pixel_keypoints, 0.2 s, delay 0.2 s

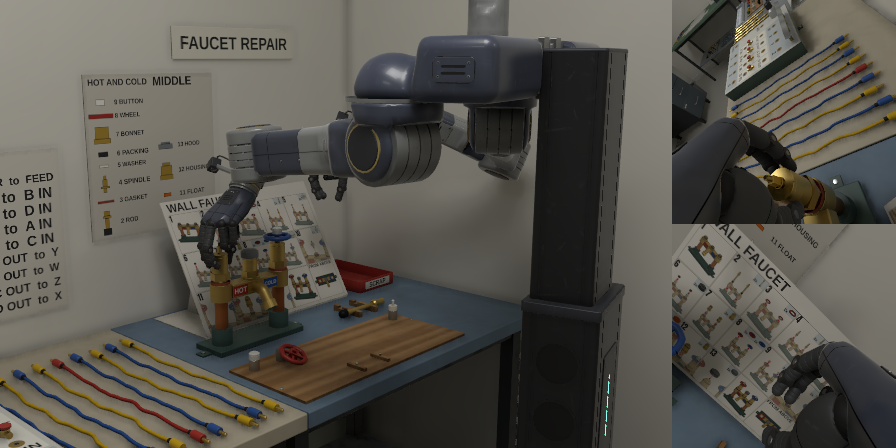R -14 -65 1732, 0 98 20, -83 -11 54, 30, tips 15 24 124, 24 69 126, 6 69 125, -10 40 66, -21 39 60. L -223 68 1535, -1 98 19, 54 -16 83, 26, tips 14 -26 124, 24 -67 126, 6 -66 126, -10 -43 56, -22 -42 51. Base. Camera 1380, 0 -98 -20

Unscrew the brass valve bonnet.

R493372500503456499481452501t500500500i500500500m500500500r500500500l501500500 L381460500398550493368553508t500506500i500496500m500494500r500501502l500501501 B500500500
